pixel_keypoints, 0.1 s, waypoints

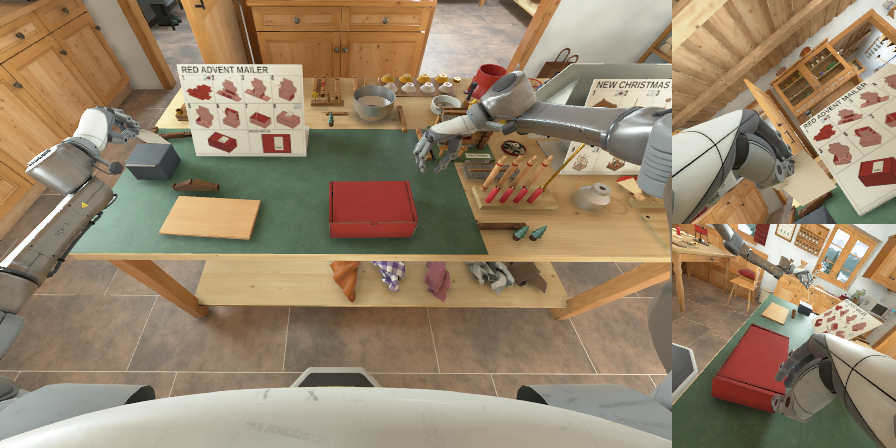R 262 -156 722, -12 72 69, -98 -20 3, 20, tips 16 33 134, 25 69 136, 6 69 135, -11 70 132. L -565 -263 726, 1 -22 98, -1 98 22, 0, tips 18 -46 133, 25 -57 135, 6 -58 135, -11 -50 130. Base. Head 0 54. Camera 1428, 0 -58 -82

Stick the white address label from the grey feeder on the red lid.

R611352501600417501586413501t500500500m500500500r500500500 L280353493316369494316357494t497486494i497510495m500506497r500500500 B500500500
